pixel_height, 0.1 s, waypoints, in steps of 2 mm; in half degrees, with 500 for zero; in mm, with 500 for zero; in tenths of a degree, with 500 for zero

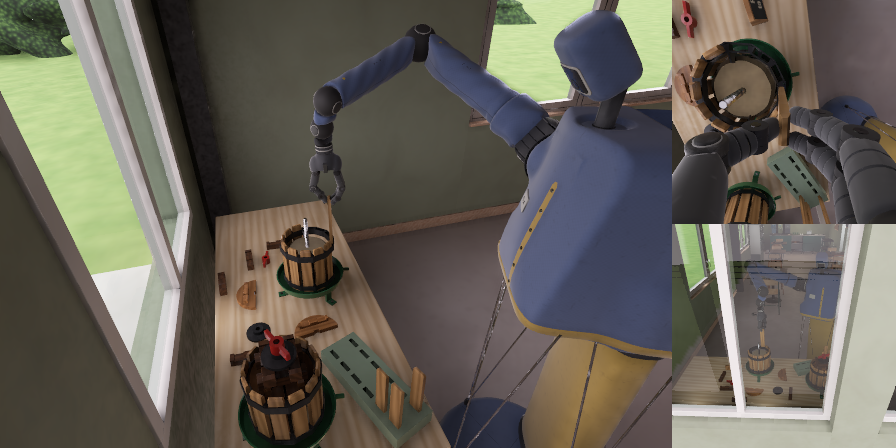R -49 661 1222, 4 100 0, 100 -4 0, 6, tips 0 -14 176, 15 13 178, -15 14 177. Base. Camera 1095, -2 54 84, 100 4 0

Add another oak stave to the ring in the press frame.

R329212185500500500494t500527486i500478490m500480490 B500500500
